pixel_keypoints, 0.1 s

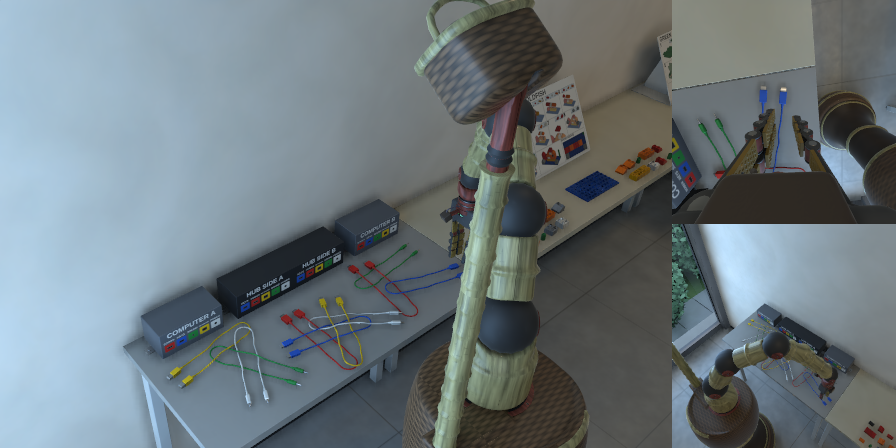R 365 86 2078, -3 79 61, 56 52 -65, 27. Base. Camera 1423, 3 -79 -61

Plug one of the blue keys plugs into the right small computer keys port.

R631501511621541511631555511
